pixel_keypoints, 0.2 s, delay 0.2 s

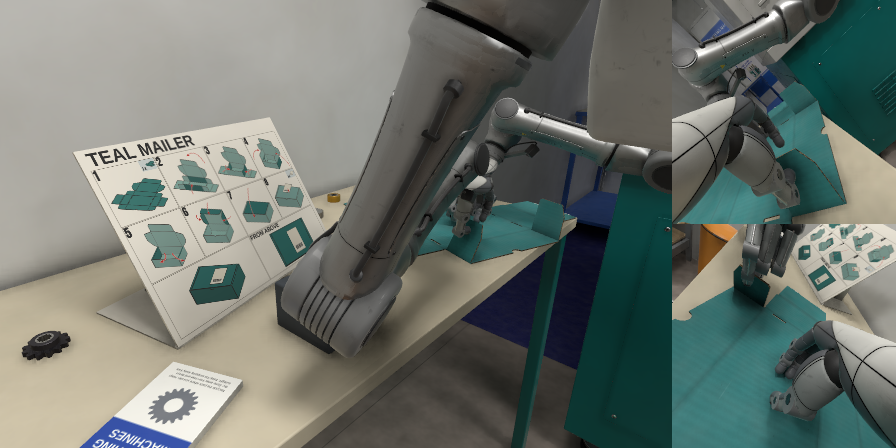R 323 -13 1016, 4 95 30, -91 16 -39, 25, tips 15 31 133, 24 71 135, 6 73 134, -11 75 131. L 282 4 860, 22 78 58, -75 52 -41, 19, tips 16 -25 122, 18 -75 124, 7 -47 80, -11 -43 72. Base. Camera 372, -1 -93 -36

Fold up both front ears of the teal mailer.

R636421503642492503624497501t499497501i500502500m500500501r500500500 L642454528639530528648519523t500493499i500507498m500500496r500499496
